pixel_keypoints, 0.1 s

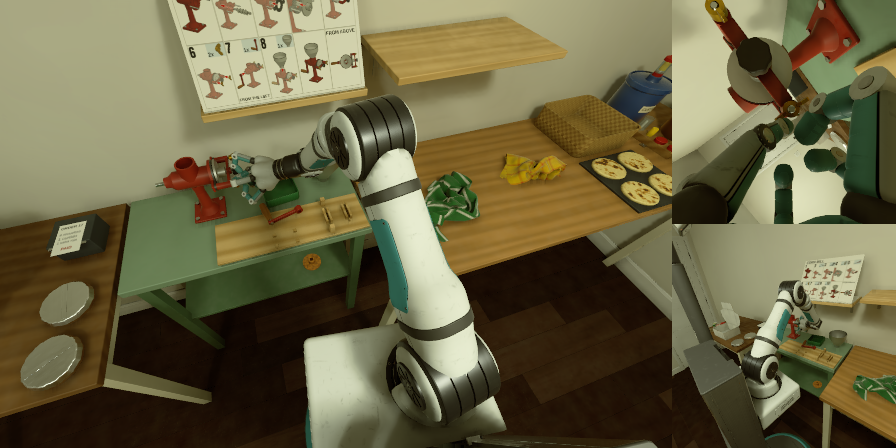R -307 -134 858, -93 14 33, -6 85 -53, 22, tips 0 3 145, 26 -8 108, 16 22 108, -16 21 108, -25 -9 108. Base. Head -9 54. Camera 789, 0 -59 -81

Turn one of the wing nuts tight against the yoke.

R432417514400423510398434516t500500500i499499500m500500500r500500500l501501500 B500500500
